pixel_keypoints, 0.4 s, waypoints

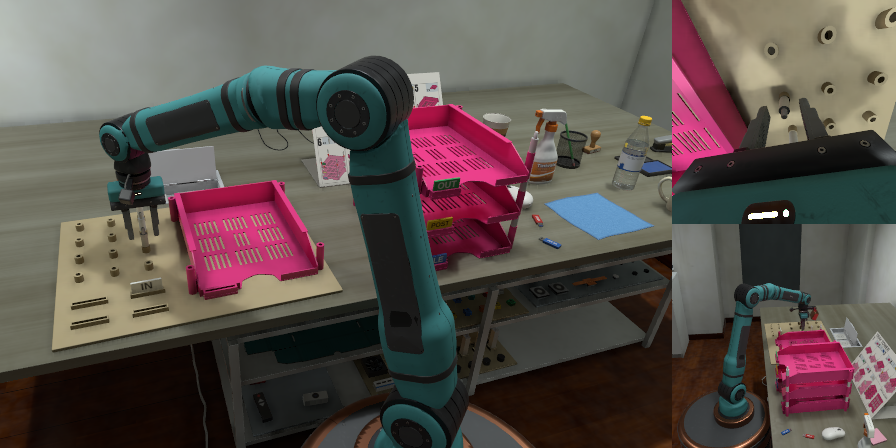R -429 16 1235, -3 86 52, -94 15 -32, 42. Camera 734, 4 -85 -52

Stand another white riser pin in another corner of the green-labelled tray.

R301450508323517508294524508
